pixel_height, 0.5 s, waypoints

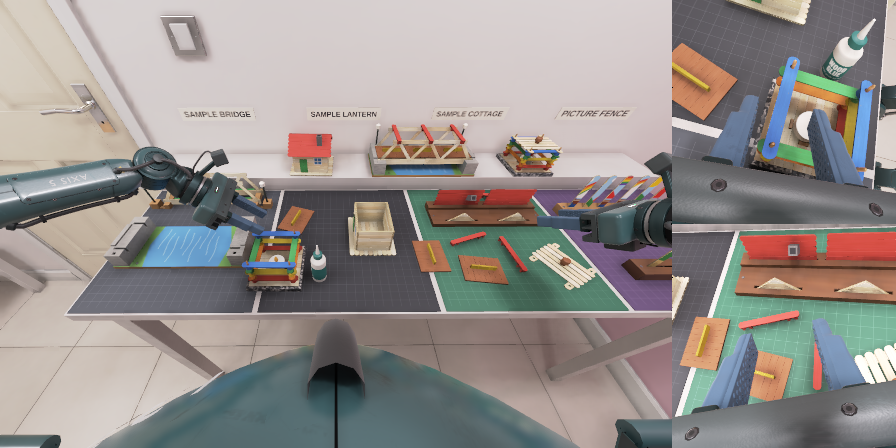R 433 338 342, -25 64 72, 95 1 32, 47. L -172 388 384, 72 69 6, 8 0 -100, 42. Base. Head 0 46. Camera 512, 0 72 69, 100 0 0

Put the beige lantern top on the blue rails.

R594244116500472500500 L230213151501459498502
